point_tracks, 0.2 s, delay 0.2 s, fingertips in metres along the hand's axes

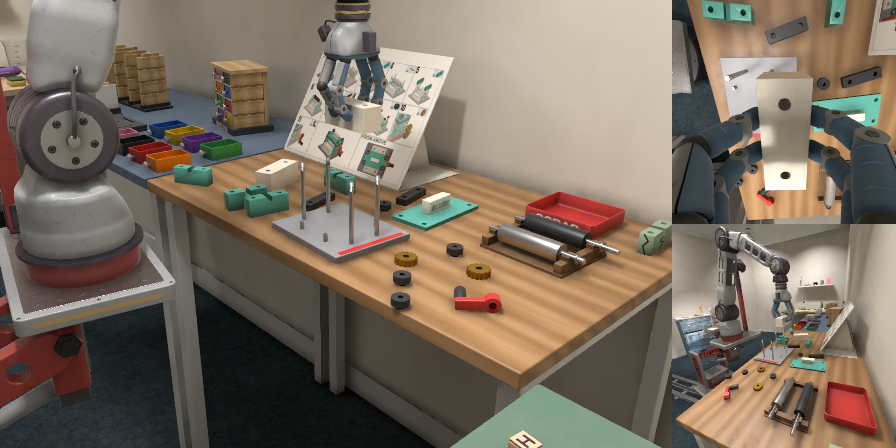R 29 -201 1132, 1 92 38, 79 -24 57, 33, tips 18 -23 146, 18 25 146, -18 25 146, -18 -24 146. Base. Camera 1279, 0 -92 -38
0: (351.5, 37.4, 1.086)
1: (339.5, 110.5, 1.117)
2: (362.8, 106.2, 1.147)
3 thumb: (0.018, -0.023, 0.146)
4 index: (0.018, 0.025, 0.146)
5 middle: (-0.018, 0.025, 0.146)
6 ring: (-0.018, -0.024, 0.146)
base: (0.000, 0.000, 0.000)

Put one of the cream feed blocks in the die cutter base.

0: (363.2, 76.2, 1.089)
1: (353.9, 147.2, 1.124)
2: (370.8, 143.5, 1.146)
3 thumb: (0.018, 0.010, 0.128)
4 index: (0.018, -0.022, 0.118)
5 middle: (-0.018, -0.023, 0.118)
6 ring: (-0.018, 0.022, 0.119)
